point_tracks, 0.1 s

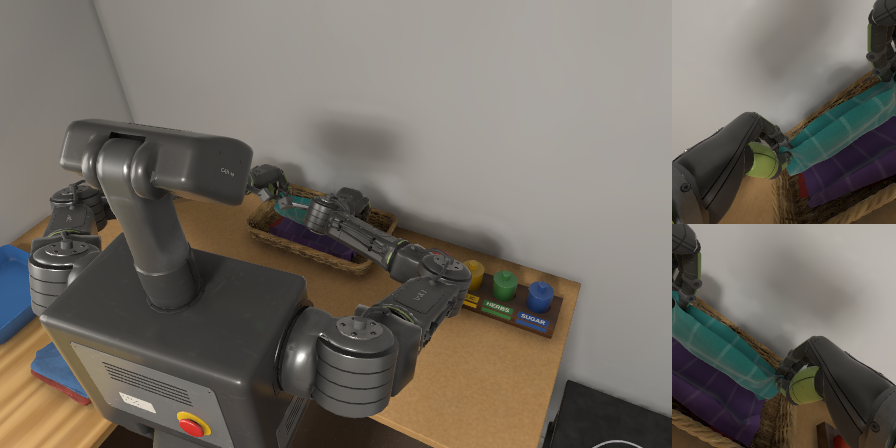R 29 -12 1302, 16 49 86, 37 -83 41, 0, tips 16 43 122, 21 56 125, 3 54 125, -13 50 122, -28 53 110. L -143 -67 1379, 24 54 81, -50 78 -37, 0, tips 16 -45 122, 22 -58 126, 4 -56 124, -12 -52 121, -28 -54 109. Base. Camera 971, -5 -75 -66
0: (339.5, 191.3, 1.199)
1: (345.4, 221.5, 1.298)
2: (348.4, 214.7, 1.306)
3: (0.016, 0.043, 0.122)
4: (0.021, 0.056, 0.125)
5: (0.003, 0.054, 0.125)
6: (-0.013, 0.050, 0.122)
7: (-0.028, 0.053, 0.110)
10: (263.3, 168.3, 1.282)
11: (277.4, 200.1, 1.376)
12: (281.6, 194.1, 1.383)
13: (0.016, -0.045, 0.122)
14: (0.022, -0.058, 0.126)
15: (0.004, -0.056, 0.124)
16: (-0.012, -0.052, 0.121)
17: (-0.028, -0.054, 0.109)
base: (0.000, 0.000, 0.000)

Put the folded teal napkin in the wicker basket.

0: (338.3, 196.5, 1.203)
1: (344.2, 226.7, 1.301)
2: (347.2, 219.9, 1.309)
3: (0.017, 0.058, 0.116)
4: (0.020, 0.045, 0.121)
5: (0.004, 0.049, 0.122)
6: (-0.013, 0.051, 0.122)
10: (262.6, 173.6, 1.286)
11: (276.4, 205.4, 1.379)
12: (280.5, 199.5, 1.387)
13: (0.018, -0.060, 0.115)
14: (0.020, -0.044, 0.120)
15: (0.004, -0.052, 0.123)
